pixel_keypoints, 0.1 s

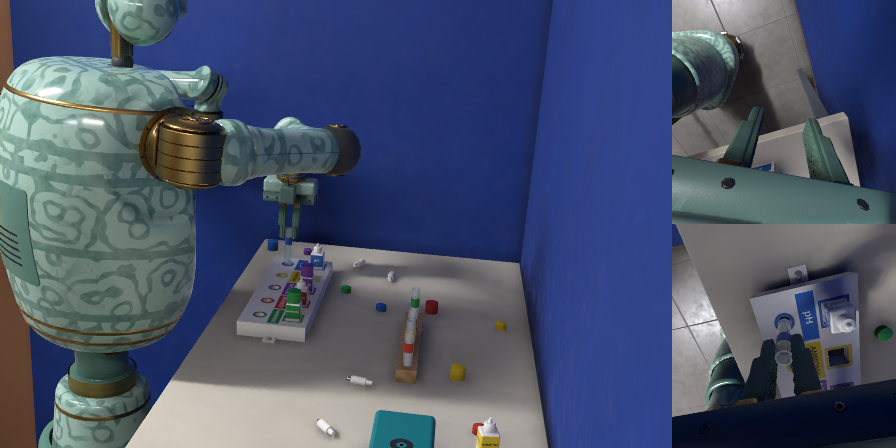R -102 18 1950, -6 95 31, 99 10 -11, 15. L -297 -110 2069, -5 95 32, 64 -21 74, 40. Base. Camera 731, 5 -95 -31

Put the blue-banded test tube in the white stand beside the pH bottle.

R455438501447516501457517502 L372352500 B500500500
